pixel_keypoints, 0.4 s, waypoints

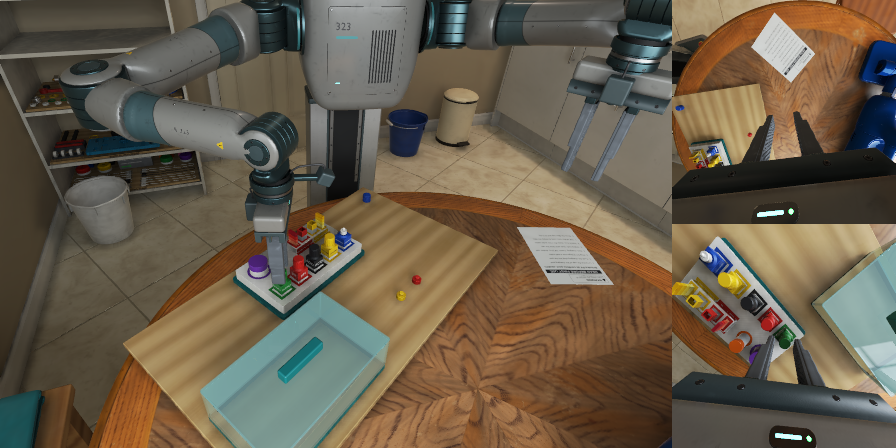R -104 83 745, -2 79 61, 0 61 -79, 35. L 418 -96 678, -3 79 61, 76 42 -50, 36. Camera 1382, 3 -79 -61

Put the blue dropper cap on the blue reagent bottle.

R455421500452492497464517504 L776311500762423500727406500
